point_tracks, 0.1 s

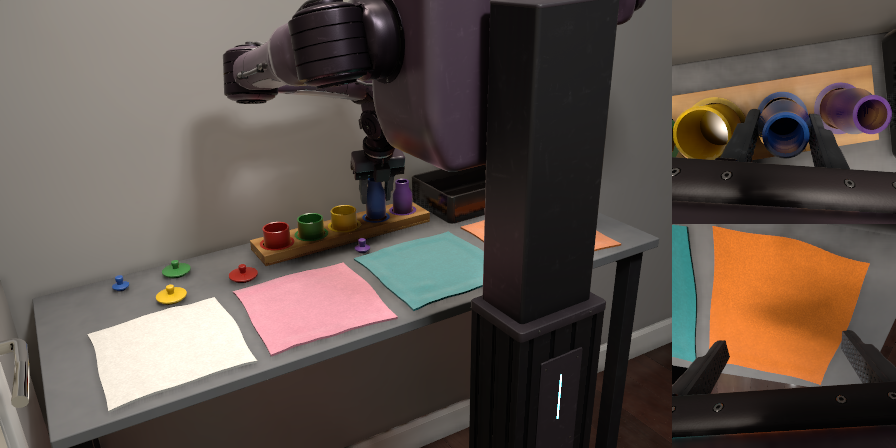R 433 -124 1417, 2 92 39, 77 -26 58, 110. L 90 -64 1522, -1 72 69, 98 -14 17, 45. Base. Camera 646, -7 -91 -41
0: (544.2, 108.9, 1.370)
1: (519.8, 171.2, 1.380)
2: (555.9, 158.3, 1.455)
10: (377.3, 152.9, 1.439)
11: (388.1, 192.9, 1.527)
12: (360.6, 196.8, 1.516)
base: (0.000, 0.000, 0.000)

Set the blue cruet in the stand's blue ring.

0: (544.0, 108.9, 1.370)
1: (519.6, 171.3, 1.380)
2: (555.8, 158.2, 1.455)
10: (377.4, 155.2, 1.441)
11: (387.4, 195.0, 1.528)
12: (361.6, 198.7, 1.518)
